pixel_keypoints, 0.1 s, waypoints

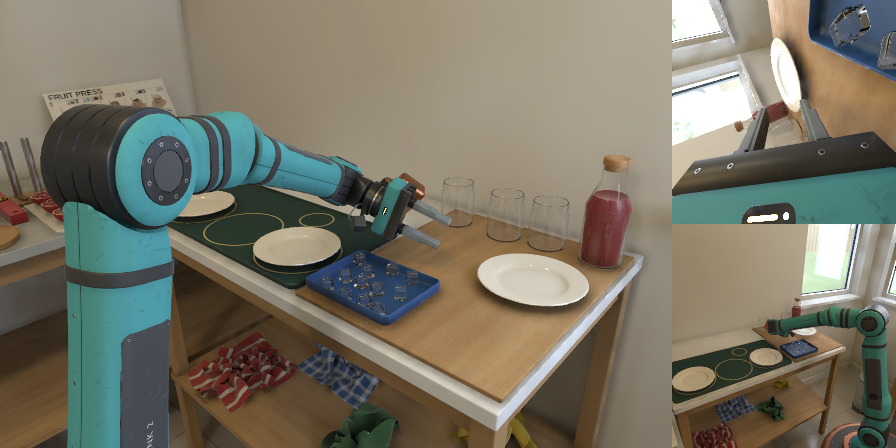R 195 14 972, 86 45 -24, -29 81 51, 44. Camera 500, -4 -92 -40

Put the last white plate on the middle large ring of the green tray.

R566486500627508496614548497
